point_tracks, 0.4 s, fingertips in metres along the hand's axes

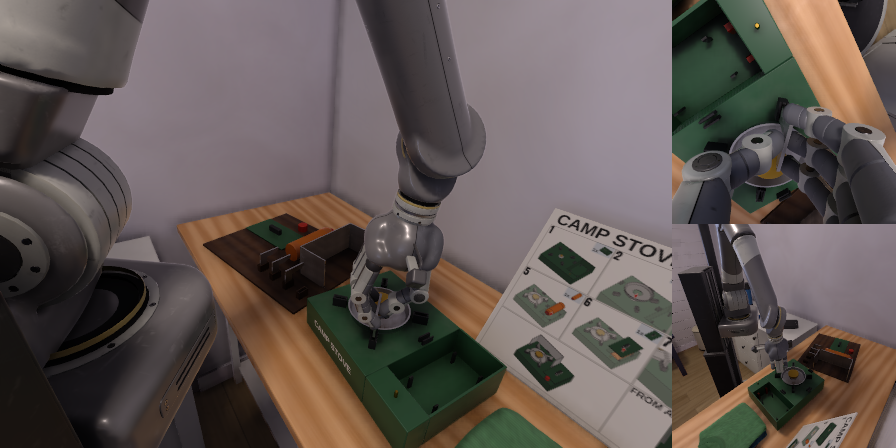R 73 134 536, -19 84 51, -98 -20 -3, 0, tips 0 -11 175, 30 7 178, 0 11 178, -30 7 178. Base. Camera 508, 5 -89 -46
0: (400.2, 245.8, 0.475)
1: (385.0, 305.1, 0.537)
2: (373.2, 302.8, 0.536)
3 thumb: (0.000, -0.011, 0.175)
4 index: (0.030, 0.007, 0.178)
5 middle: (0.000, 0.011, 0.178)
6 ring: (-0.030, 0.007, 0.178)
base: (0.000, 0.000, 0.000)

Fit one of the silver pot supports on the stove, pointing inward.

0: (398.0, 257.3, 0.484)
1: (383.3, 314.4, 0.546)
2: (371.7, 312.1, 0.545)
3 thumb: (0.000, -0.003, 0.171)
4 index: (0.030, 0.006, 0.177)
5 middle: (0.000, 0.000, 0.173)
6 ring: (-0.030, 0.005, 0.177)
